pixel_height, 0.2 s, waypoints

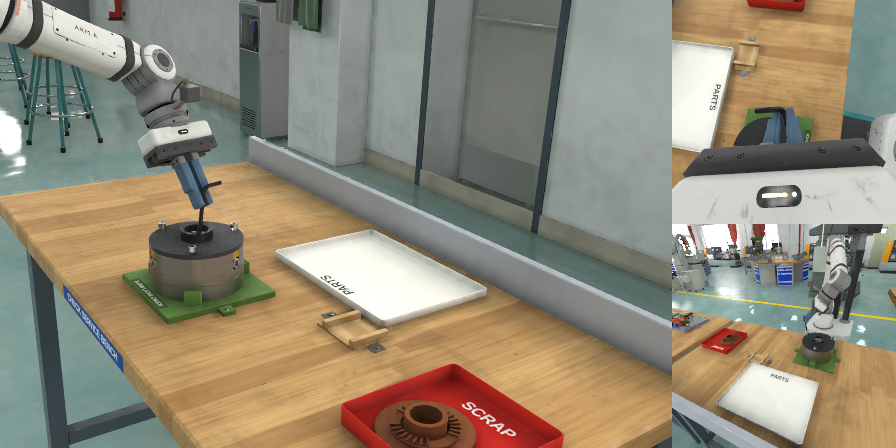R -198 389 1137, 42 82 -38, -66 0 -75, 6. Camera 580, 1 35 94, 100 -4 0

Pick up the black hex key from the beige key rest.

R189198188488497486494
